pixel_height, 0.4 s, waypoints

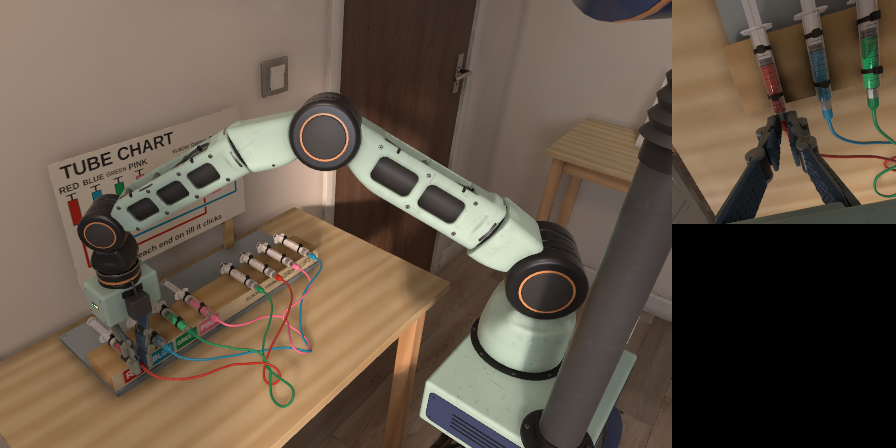R -313 705 654, 1 100 0, 64 0 77, 10. Base. Camera 781, 2 53 85, 100 -4 0

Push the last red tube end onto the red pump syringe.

R139358076500501500521 B500500500
